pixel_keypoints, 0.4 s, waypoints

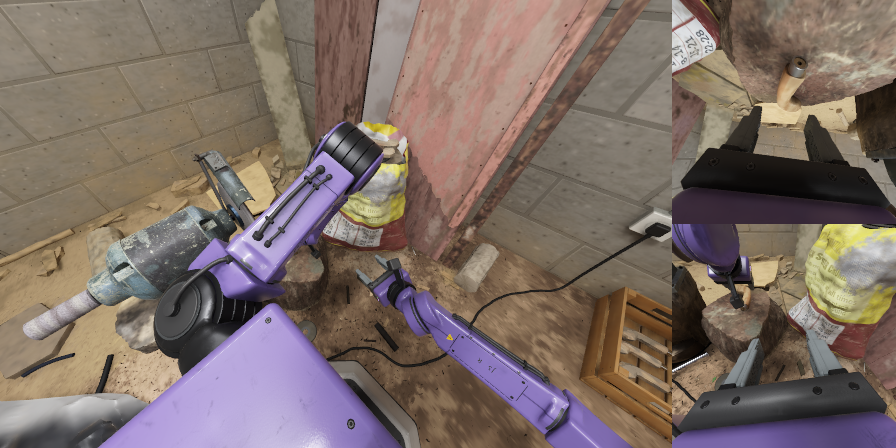R 99 127 654, -41 -30 86, 81 -56 19, 60. L -167 43 844, -39 10 92, -81 45 -39, 60. Camera 981, 0 -66 -75

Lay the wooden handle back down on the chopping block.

R559597500 L463513481
